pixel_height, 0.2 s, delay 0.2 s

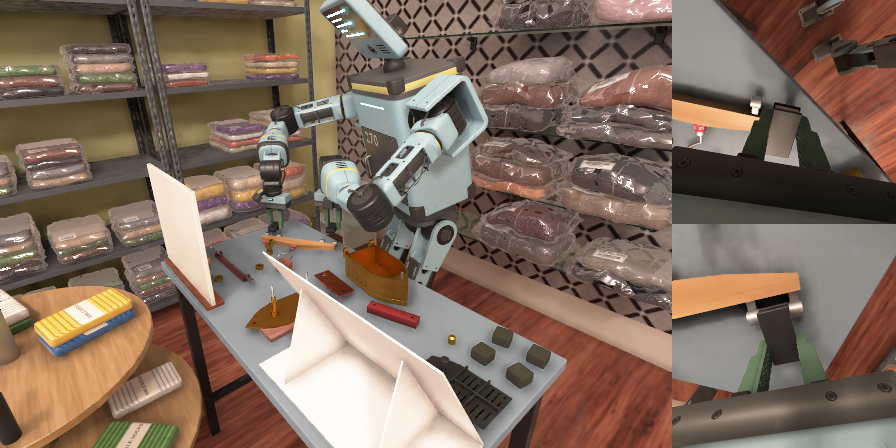R -237 570 1296, 0 100 0, -95 0 32, 29. L -25 535 1197, 0 100 -1, 95 0 -32, 29. Base. Camera 609, -1 40 91, 100 3 0

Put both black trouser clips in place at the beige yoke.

R275224040500500500471 L331230042500501500471 B500500500
